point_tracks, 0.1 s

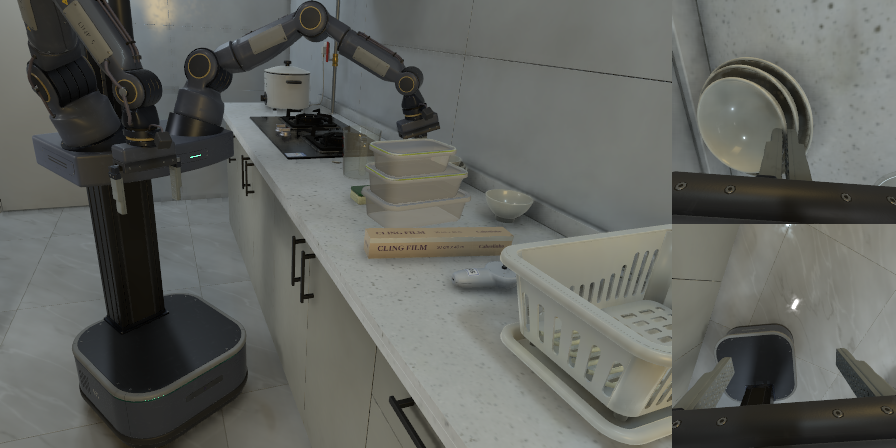R -385 -49 959, -6 92 40, -64 27 -72, 110. L 260 -200 1371, 26 87 42, -95 31 -4, 3. Base. Camera 1264, 6 -92 -39
0: (142.9, 142.2, 0.912)
1: (177.0, 192.4, 1.006)
2: (118.4, 207.1, 0.912)
10: (415.4, 116.1, 1.320)
11: (419.3, 156.5, 1.370)
12: (426.8, 154.1, 1.371)
base: (0.000, 0.000, 0.000)

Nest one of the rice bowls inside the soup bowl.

0: (142.9, 142.2, 0.912)
1: (177.0, 192.4, 1.006)
2: (118.5, 207.1, 0.912)
10: (415.3, 116.0, 1.320)
11: (416.9, 157.1, 1.370)
12: (429.2, 153.2, 1.371)
